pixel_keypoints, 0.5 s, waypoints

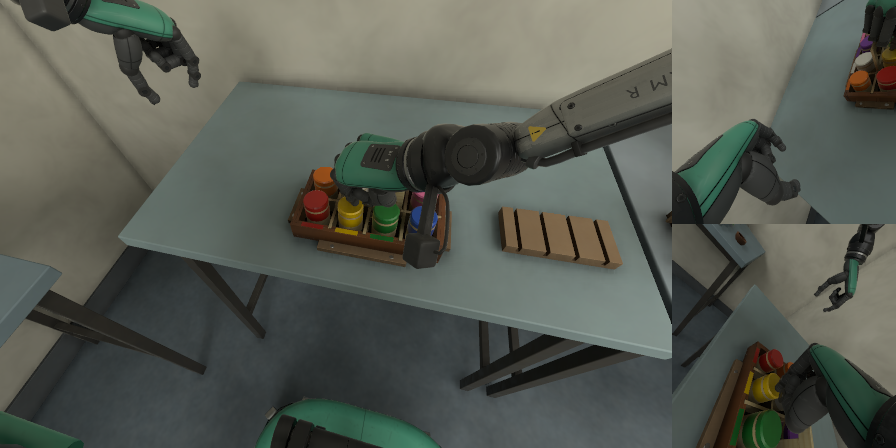R 29 -38 455, -3 29 96, -90 -42 10, 0, tips 21 44 80, 17 46 124, 6 43 75, -10 41 66, -22 39 60. L -249 -210 459, -8 47 88, -76 54 -36, 30, tips 15 -16 125, 15 -78 126, 7 -44 74, -10 -41 66, -21 -39 60. Base. Camera 428, -5 -58 -81

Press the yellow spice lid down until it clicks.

R527414526524472519513464519t501500500i500503501m500500501r500500500l500500500 L298163502320305499355284503t500501500i500500500m500500500r500500500l500500500 B500500500
